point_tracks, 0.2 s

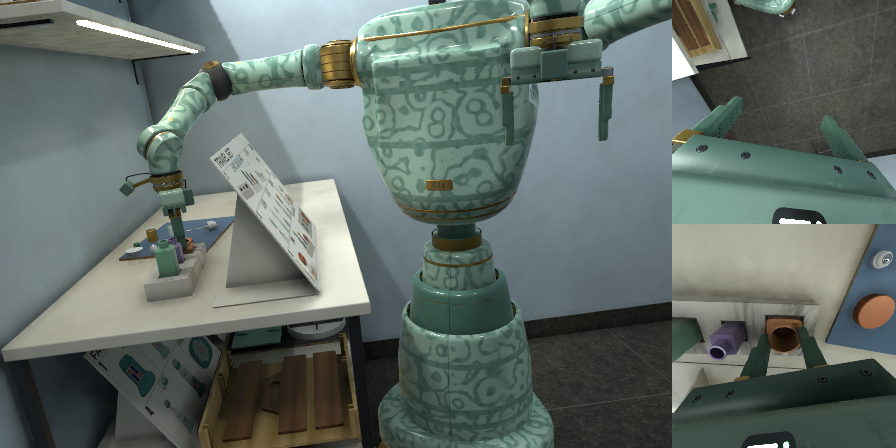R -344 37 1128, 12 95 29, -36 -23 90, 40. L 310 -128 723, 11 95 28, 91 1 -42, 110. Base. Camera 369, -11 -95 -28
0: (168.1, 187.1, 1.093)
1: (180.7, 243.5, 1.101)
2: (178.3, 236.5, 1.155)
10: (554.2, 43.7, 0.690)
11: (605.7, 129.9, 0.696)
12: (505.7, 135.5, 0.750)
base: (0.000, 0.000, 0.000)

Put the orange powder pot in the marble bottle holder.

0: (168.8, 191.4, 1.096)
1: (180.7, 245.1, 1.122)
2: (179.9, 242.7, 1.140)
10: (553.3, 44.1, 0.690)
11: (604.8, 130.2, 0.696)
12: (504.9, 135.9, 0.750)
